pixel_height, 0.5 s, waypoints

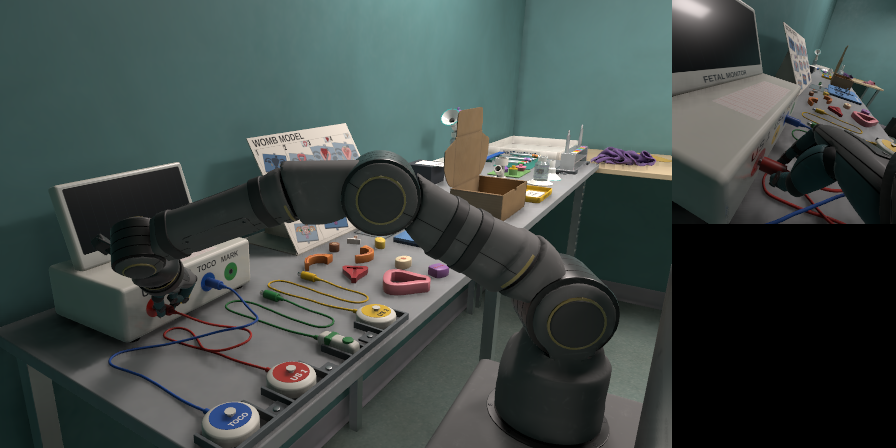R -275 377 768, -41 87 28, 57 0 82, 2, tips 10 31 104, 13 52 106, 6 37 53. Base. Camera 431, 0 29 96, 100 0 0

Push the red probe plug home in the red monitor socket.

R159307053500499501498t509535481i508462477m500500499 B500500500
